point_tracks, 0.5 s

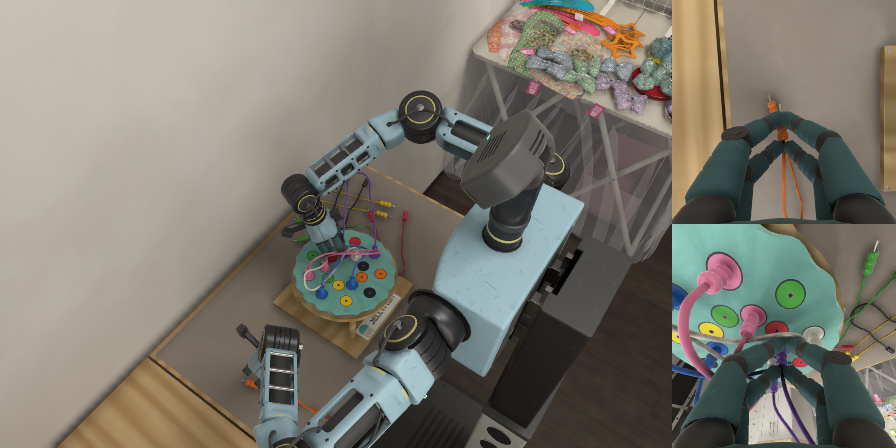R -2 51 1488, 34 52 78, -20 -77 60, 0, tips 19 -4 131, 19 7 131, -19 6 131, -19 -11 131. L -163 321 1356, -25 42 87, 63 -61 48, 0, tips 19 3 132, 19 -6 133, -19 -8 133, -19 7 133. Base. Camera 1360, 0 -61 -79
0: (316.2, 217.9, 1.394)
1: (334.9, 247.3, 1.482)
2: (333.2, 240.8, 1.494)
3: (0.019, -0.004, 0.131)
4: (0.019, 0.007, 0.131)
5: (-0.019, 0.006, 0.131)
6: (-0.019, -0.011, 0.131)
10: (270.0, 355.2, 1.252)
11: (264.4, 364.8, 1.361)
12: (258.2, 371.3, 1.352)
13: (0.019, 0.003, 0.132)
14: (0.019, -0.006, 0.133)
15: (-0.019, -0.008, 0.133)
16: (-0.019, 0.007, 0.133)
base: (0.000, 0.000, 0.000)

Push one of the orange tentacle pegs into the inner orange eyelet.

0: (307.5, 208.2, 1.362)
1: (323.7, 244.3, 1.444)
2: (320.4, 230.3, 1.470)
3: (0.019, -0.019, 0.132)
4: (0.019, 0.020, 0.131)
5: (-0.019, 0.016, 0.131)
6: (-0.019, -0.016, 0.131)
10: (269.8, 355.2, 1.252)
11: (264.3, 364.8, 1.361)
12: (258.1, 371.3, 1.352)
13: (0.019, -0.021, 0.117)
14: (0.019, 0.029, 0.108)
15: (-0.019, 0.027, 0.109)
16: (-0.019, -0.027, 0.108)
